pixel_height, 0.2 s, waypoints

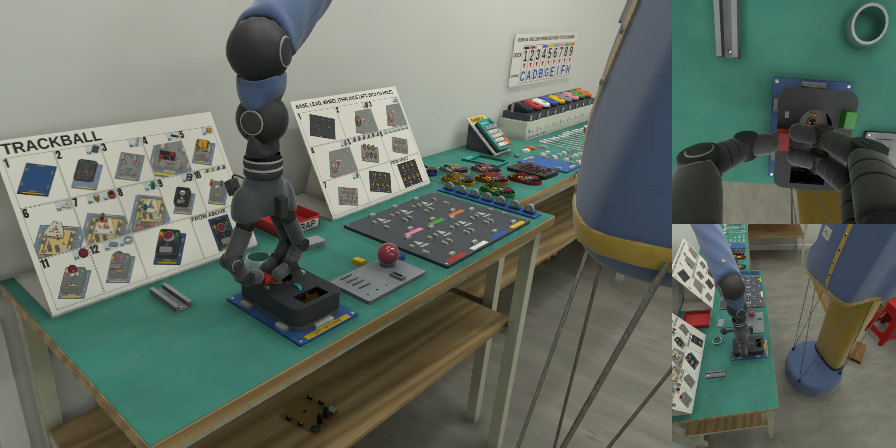R -105 425 791, -1 100 0, 69 1 72, 10, tips 0 -17 158, 15 15 160, -15 15 160. Camera 483, 1 38 92, 100 -3 0

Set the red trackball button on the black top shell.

R265278056501501499490t500505497i500495498m500495498
